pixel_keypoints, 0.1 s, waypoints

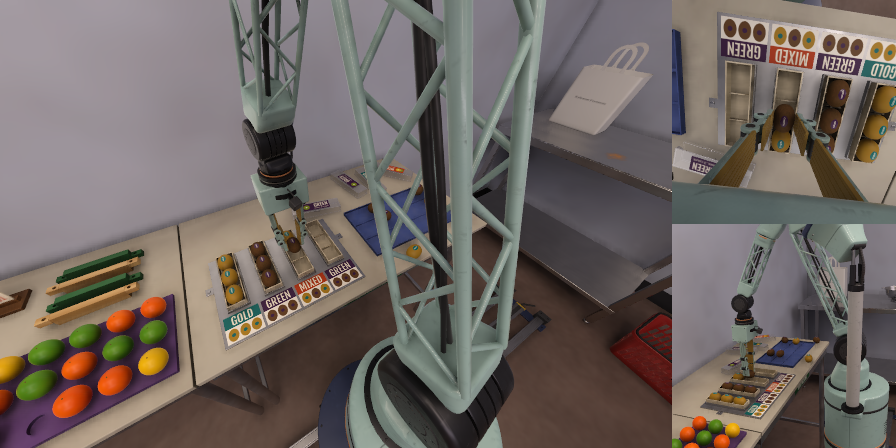R -140 52 716, 0 70 72, -87 35 -34, 41. Base. Head -30 46. Camera 1493, 0 -69 -72

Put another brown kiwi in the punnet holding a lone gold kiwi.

R450484506463519503448528509 E502500
